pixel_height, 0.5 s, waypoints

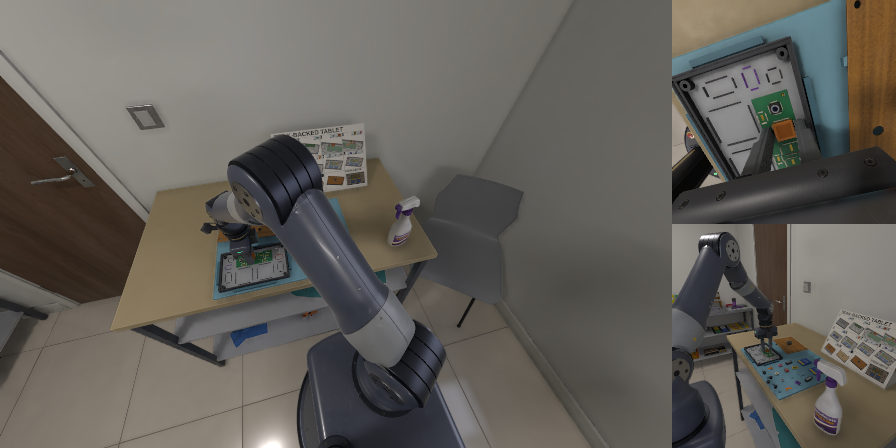R -276 647 397, 0 100 0, -25 0 97, 29. Base. Camera 675, 0 77 63, 100 0 0

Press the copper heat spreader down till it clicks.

R249253035501500499501 B500500500
